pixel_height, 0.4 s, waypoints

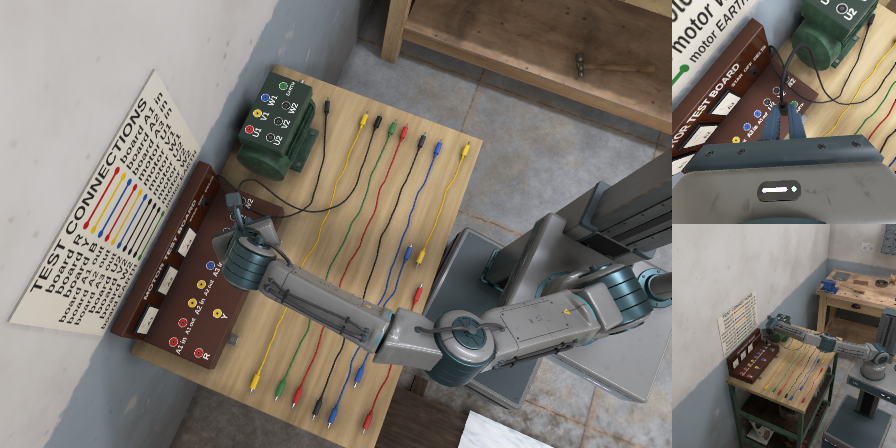R -165 980 275, -20 83 52, 93 0 36, 11. Base. Camera 1171, 2 96 27, 100 -2 0

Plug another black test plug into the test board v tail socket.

R231212120522486510495 B500500500
